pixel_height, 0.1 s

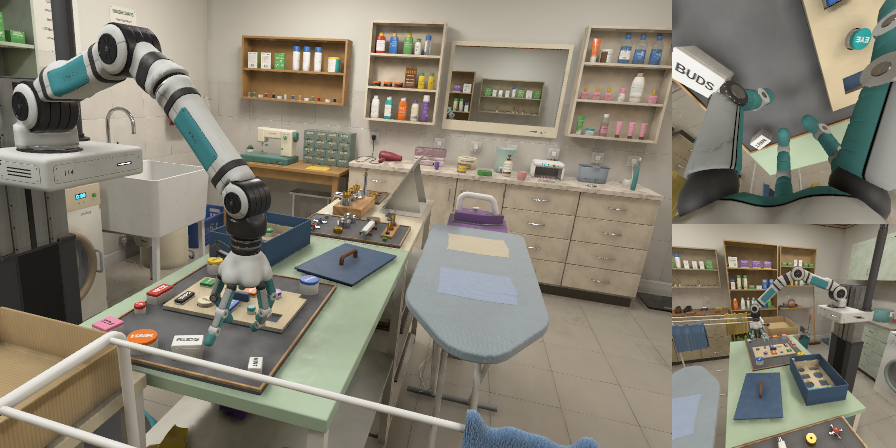R -157 451 850, -1 100 4, 100 2 -8, 48, tips 0 -32 147, 112 -37 129, 19 26 147, -19 25 147, -108 -35 133. Base. Camera 519, 2 27 96, 100 -7 0

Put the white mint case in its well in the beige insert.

R249329068501492498499t500500500i500500500m500500499r500500500l498499498 B500500500
